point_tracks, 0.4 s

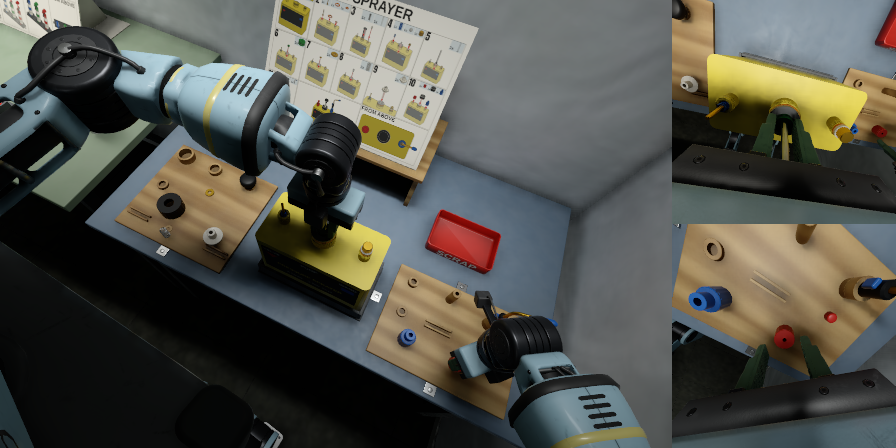R 254 265 678, -6 47 88, 94 -27 21, 45. L -22 6 625, -6 47 88, 90 40 -15, 23. Base. Camera 769, 6 -47 -88
0: (494.1, 350.1, 0.572)
1: (450.9, 364.9, 0.671)
2: (479.8, 353.2, 0.684)
10: (325.4, 188.6, 0.520)
11: (333.6, 231.0, 0.622)
12: (312.1, 221.3, 0.628)
base: (0.000, 0.000, 0.000)

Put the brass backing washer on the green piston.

10: (325.4, 188.5, 0.519)
11: (336.6, 232.3, 0.621)
12: (309.2, 219.9, 0.629)
